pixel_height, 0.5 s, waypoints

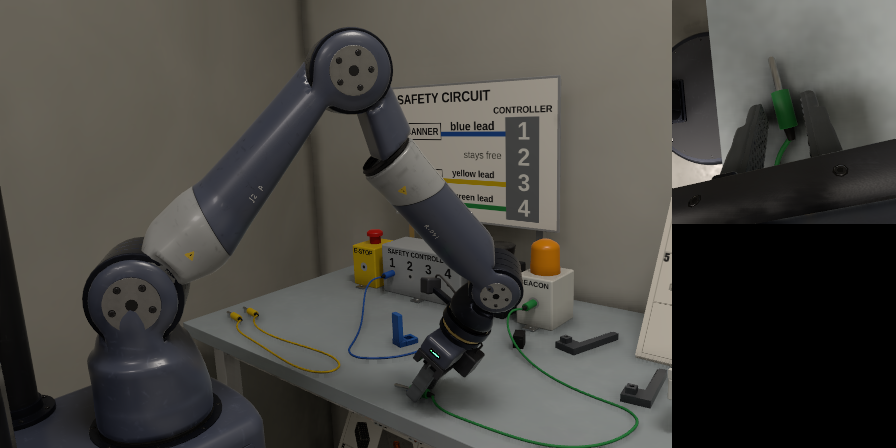R 102 445 859, -42 84 34, 63 0 78, 30. Base. Camera 462, -1 21 98, 100 7 0

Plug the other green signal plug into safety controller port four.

R421386017500500499470 B500500500
